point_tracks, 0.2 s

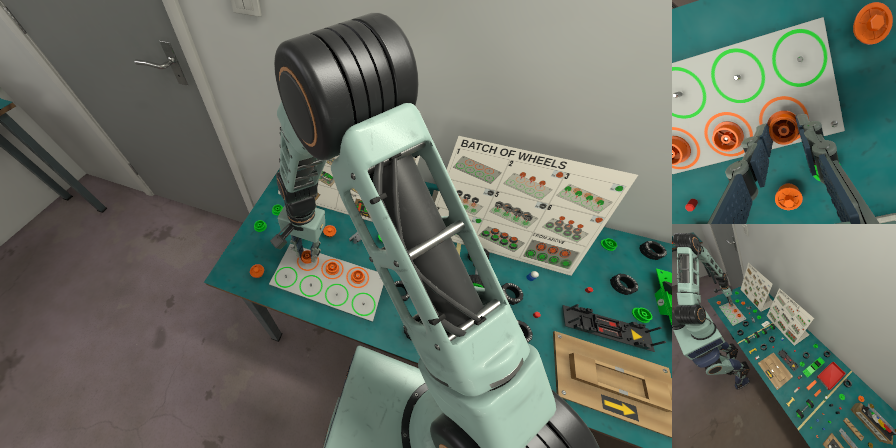R -81 80 809, -1 57 82, -94 -29 19, 31. Base. Camera 767, 0 -57 -82
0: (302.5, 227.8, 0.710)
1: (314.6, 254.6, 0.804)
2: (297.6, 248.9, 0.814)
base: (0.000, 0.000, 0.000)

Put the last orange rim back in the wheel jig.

0: (302.4, 228.1, 0.711)
1: (312.9, 254.3, 0.806)
2: (299.2, 249.7, 0.814)
